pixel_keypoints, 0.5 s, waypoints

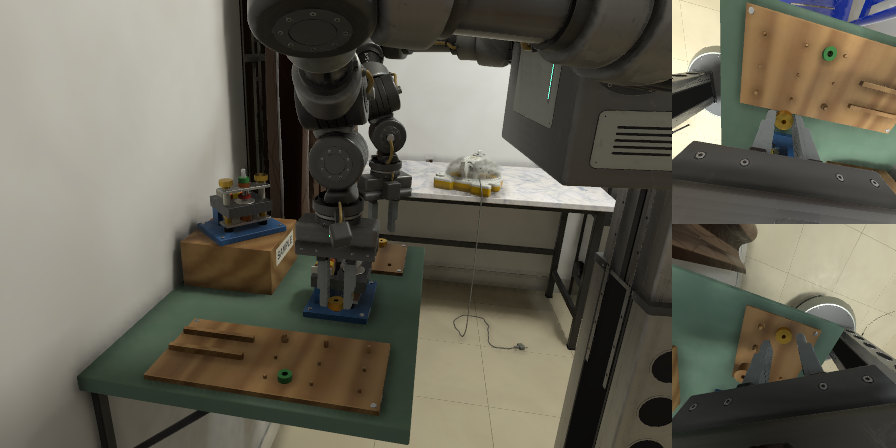R 104 7 1079, -1 94 35, 93 -11 34, 34. L 1 108 705, -2 94 35, -98 -9 18, 24. Base. Camera 435, 2 -94 -35

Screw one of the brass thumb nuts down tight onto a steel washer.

R548426501 L514408591502516584522519587 B500500500
